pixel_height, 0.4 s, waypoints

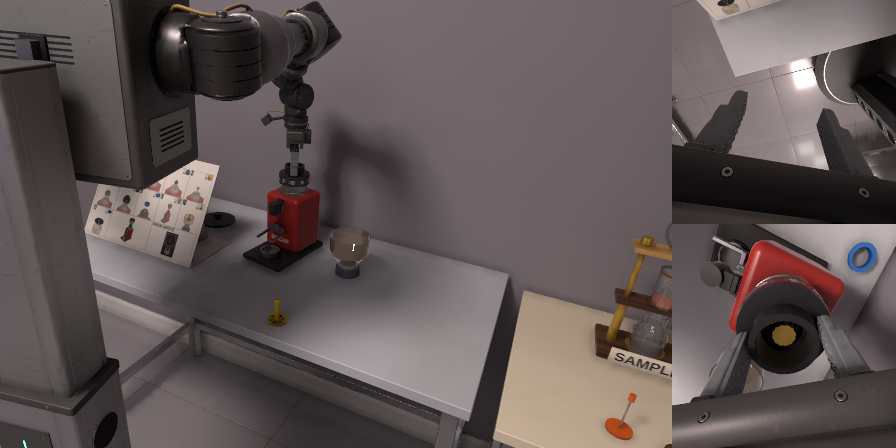R -93 439 1327, 0 100 0, -6 0 100, 61. L -664 357 1192, 0 100 0, 60 0 -80, 66. Base. Camera 703, 3 42 91, 100 -6 0

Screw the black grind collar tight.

R293167264500501500490 L066139346 B500500500
